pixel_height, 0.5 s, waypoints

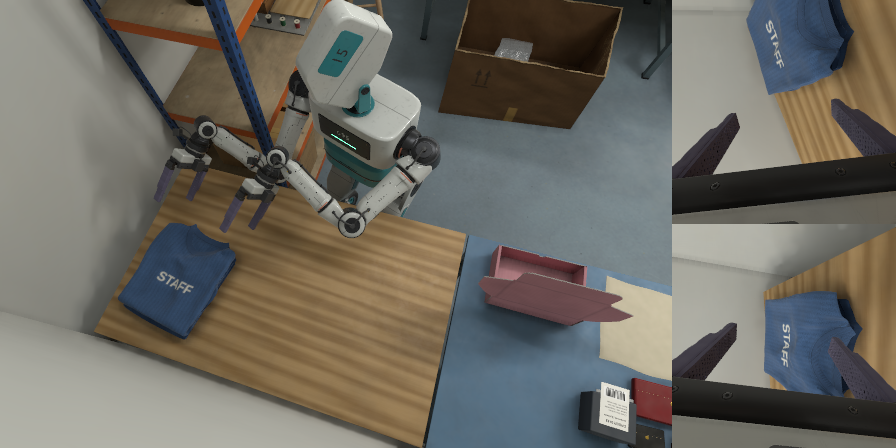R -606 1163 641, -52 57 -64, 36 82 44, 128. L -378 1163 527, -55 57 -61, 39 82 42, 128. Base. Camera 1397, -5 91 41, 100 6 0

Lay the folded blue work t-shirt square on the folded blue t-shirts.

R174196236499500500501 L239225236500499500500 B379488613
